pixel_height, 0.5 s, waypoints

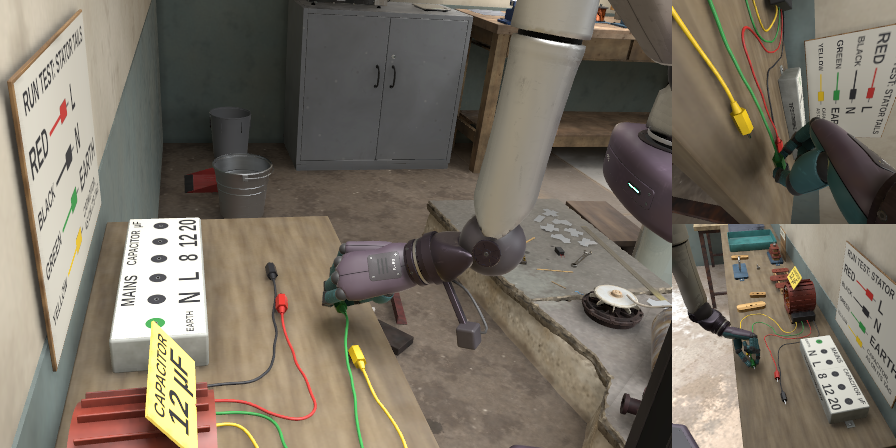R 41 471 727, -31 72 62, -94 -13 -31, 3, tips 14 34 124, 16 61 125, 6 44 65, -9 41 57, -21 41 52. Camera 509, 3 44 90, 100 -7 0

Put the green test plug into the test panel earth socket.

R319271086461510524497t501508498i501493498m500500499r499501499l500500500
